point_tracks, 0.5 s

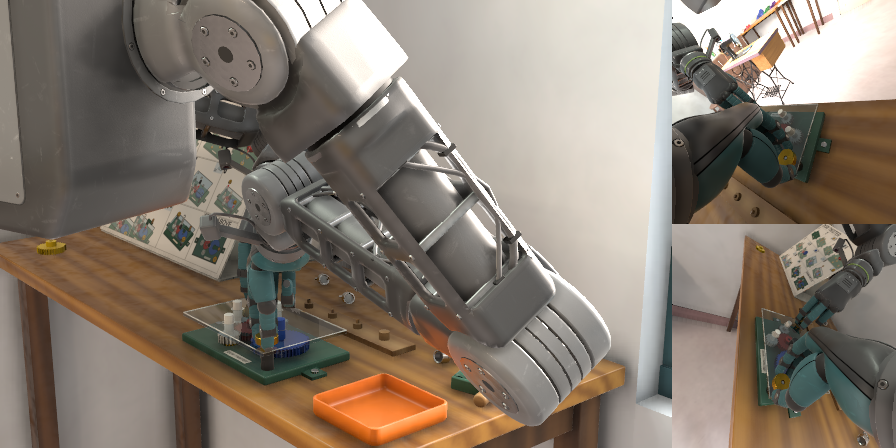R -84 132 1204, -1 97 24, -14 -24 96, 20, tips 15 28 124, 24 63 125, 6 64 126, -10 43 56. L -106 87 1380, 1 97 24, 13 -24 96, 20, tips 15 -29 124, 24 -63 125, 6 -64 125, -10 -43 56. Base. Camera 1278, -1 -97 -24
0: (264.3, 236.0, 1.176)
1: (266.3, 338.8, 1.185)
2: (263.9, 327.4, 1.223)
3: (0.015, 0.028, 0.124)
4: (0.024, 0.063, 0.125)
5: (0.006, 0.064, 0.126)
6: (-0.010, 0.043, 0.056)
10: (255.1, 200.9, 1.351)
11: (260.7, 281.9, 1.399)
12: (254.9, 290.7, 1.360)
13: (0.015, -0.029, 0.124)
14: (0.024, -0.063, 0.125)
15: (0.006, -0.064, 0.125)
16: (-0.010, -0.043, 0.056)
base: (0.000, 0.000, 0.000)

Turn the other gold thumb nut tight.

0: (265.0, 237.4, 1.173)
1: (257.0, 336.2, 1.197)
2: (275.1, 332.2, 1.210)
3: (0.017, 0.044, 0.119)
4: (0.022, 0.054, 0.122)
5: (0.006, 0.053, 0.121)
10: (255.8, 201.1, 1.349)
11: (265.9, 285.3, 1.384)
12: (248.7, 287.1, 1.376)
13: (0.014, -0.046, 0.119)
14: (0.022, -0.053, 0.122)
15: (0.005, -0.055, 0.121)
16: (-0.010, -0.043, 0.055)
